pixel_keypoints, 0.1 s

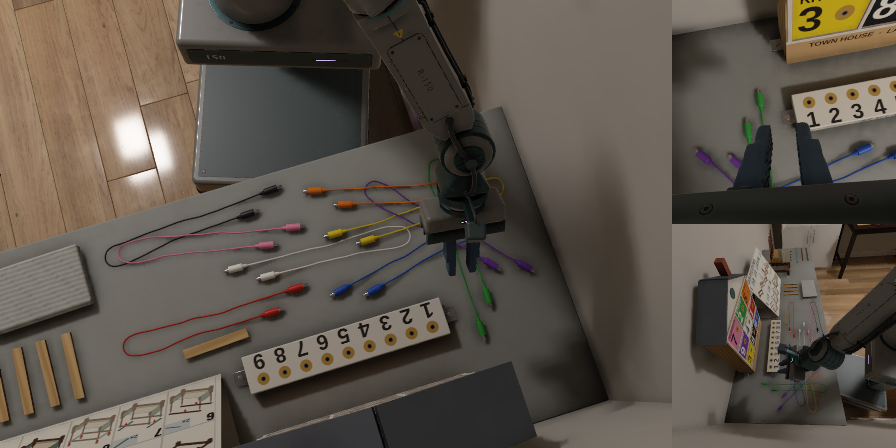R 185 60 1150, 9 74 67, -98 17 -6, 20. Camera 1309, -1 -21 -98

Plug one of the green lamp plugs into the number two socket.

R642514526654595524629603525
